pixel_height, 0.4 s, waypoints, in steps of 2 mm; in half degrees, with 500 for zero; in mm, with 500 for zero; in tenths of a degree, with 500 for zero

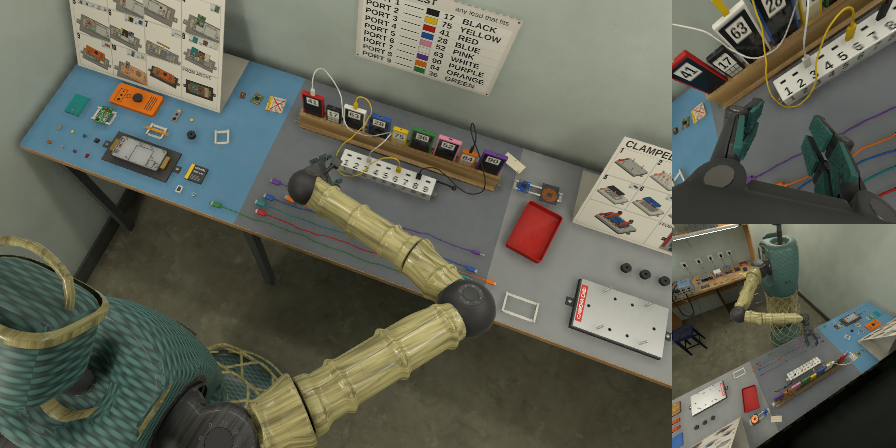R -17 1307 694, 23 77 59, 40 48 -78, 61. Base. Camera 2242, 0 93 38, 100 0 0

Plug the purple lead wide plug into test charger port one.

R298165465473531529499 B500500500
